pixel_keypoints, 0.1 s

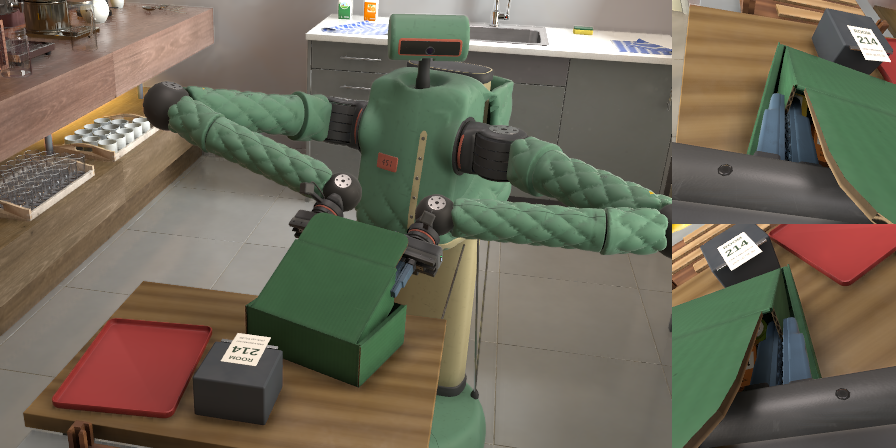R -87 76 1654, -48 71 -51, -82 -17 54, 2. L 111 128 1545, -48 70 -53, -87 -30 40, 2. Base. Camera 884, 3 -91 -41

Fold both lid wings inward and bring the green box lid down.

R486493500461554501456552498 L581530500546592502563600498 B500500500
